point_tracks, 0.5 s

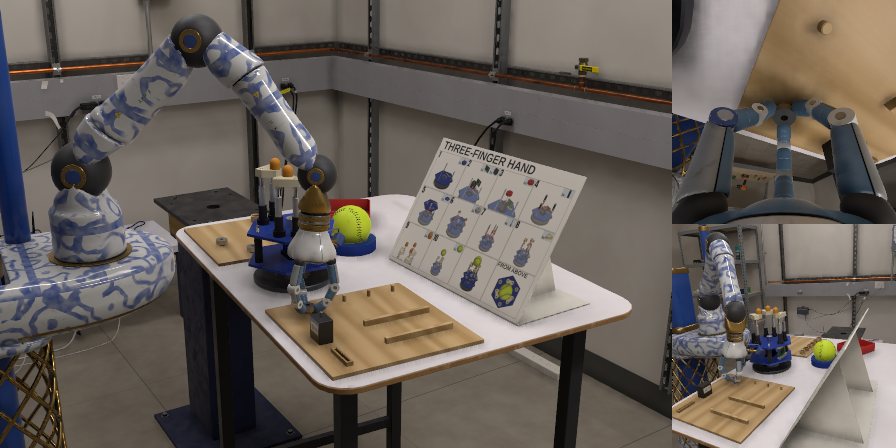R -54 154 1546, -8 98 20, 44 21 -87, 22, tips 0 -19 146, 17 9 146, -17 9 146. Base. Camera 650, -1 -95 -31
0: (311.4, 242.4, 1.523)
1: (302.4, 300.2, 1.565)
2: (311.5, 306.8, 1.528)
3: (0.000, -0.019, 0.146)
4: (0.017, 0.009, 0.146)
5: (-0.017, 0.009, 0.146)
base: (0.000, 0.000, 0.000)

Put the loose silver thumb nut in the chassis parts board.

0: (311.4, 242.2, 1.523)
1: (302.3, 300.0, 1.565)
2: (311.6, 306.7, 1.527)
3: (0.000, -0.020, 0.146)
4: (0.018, 0.010, 0.146)
5: (-0.018, 0.010, 0.146)
